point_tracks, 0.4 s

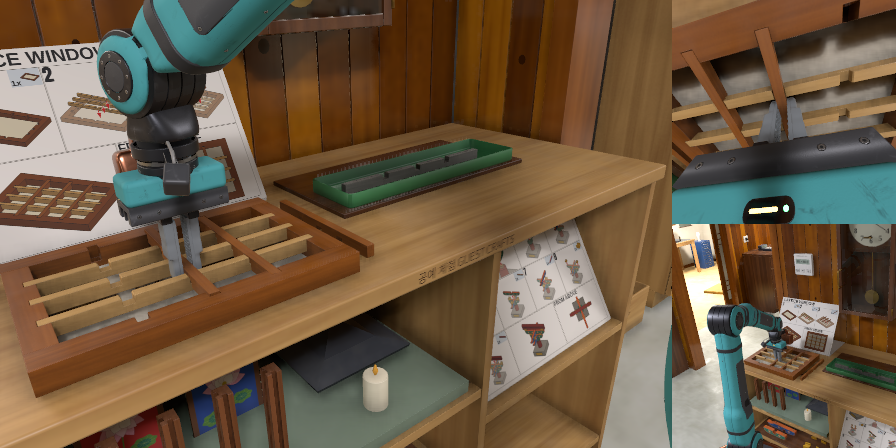R -178 50 618, 4 92 39, -81 26 -53, 11. Camera 307, -4 -92 -39
0: (168.2, 167.8, 0.571)
1: (196.9, 261.5, 0.626)
2: (171.9, 269.2, 0.610)

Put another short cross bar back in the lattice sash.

0: (168.5, 171.9, 0.573)
1: (193.1, 266.4, 0.625)
2: (176.9, 271.5, 0.614)
